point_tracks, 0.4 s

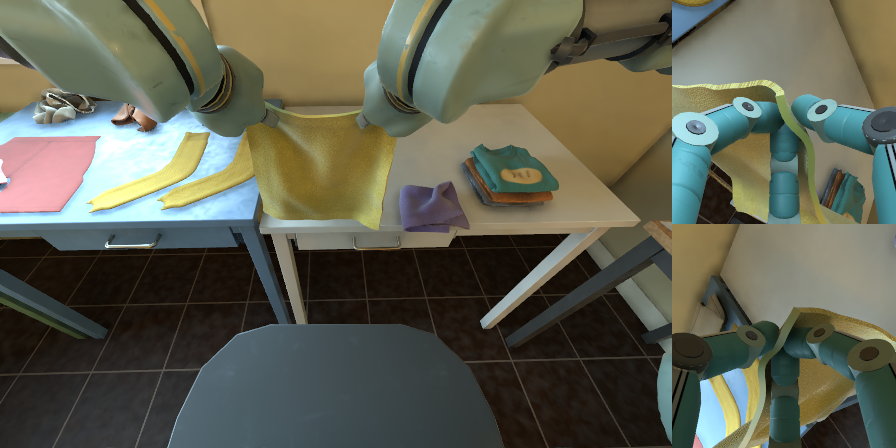R 75 -175 410, 0 -24 97, 0 97 24, 1, tips 0 -11 145, 5 6 144, -6 5 144. L -126 -175 410, 1 -24 97, 0 -97 -24, 2, tips 0 14 145, 6 -4 143, -5 -3 142. Base. Head 0 49. Camera 1294, 0 -66 -75
0: (404.0, 88.8, 0.293)
1: (384.9, 100.2, 0.407)
2: (384.2, 115.3, 0.412)
3: (0.000, -0.011, 0.145)
4: (0.005, 0.006, 0.144)
5: (-0.006, 0.005, 0.144)
10: (218.8, 88.7, 0.294)
11: (252.0, 100.4, 0.408)
12: (253.1, 115.8, 0.413)
13: (0.000, 0.014, 0.145)
14: (0.006, -0.004, 0.143)
15: (-0.005, -0.003, 0.142)
base: (0.000, 0.000, 0.000)
head: (-0.001, 0.850)

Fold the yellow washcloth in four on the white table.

0: (404.0, 88.8, 0.293)
1: (384.9, 100.6, 0.407)
2: (384.3, 114.8, 0.412)
3: (0.000, -0.001, 0.140)
4: (-0.006, -0.004, 0.137)
5: (0.005, -0.003, 0.136)
10: (218.7, 88.4, 0.293)
11: (252.0, 101.0, 0.408)
12: (252.9, 115.1, 0.412)
13: (0.000, 0.003, 0.140)
14: (-0.003, 0.002, 0.137)
15: (0.003, 0.002, 0.138)
head: (-0.001, 0.848)
